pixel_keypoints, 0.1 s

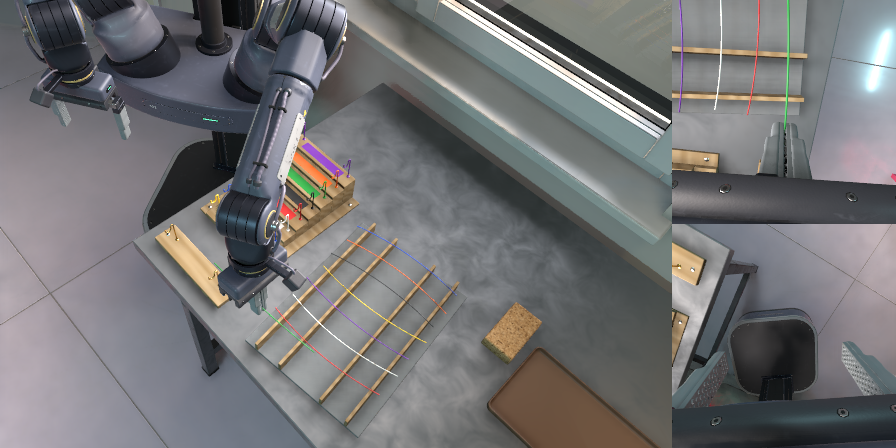R -458 -188 1068, -8 56 82, -97 -22 6, 110. L -134 140 970, -2 67 75, -66 55 -51, 1. Camera 1001, 8 -57 -82

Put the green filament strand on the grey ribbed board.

R241278500 L441589490441656490447648488
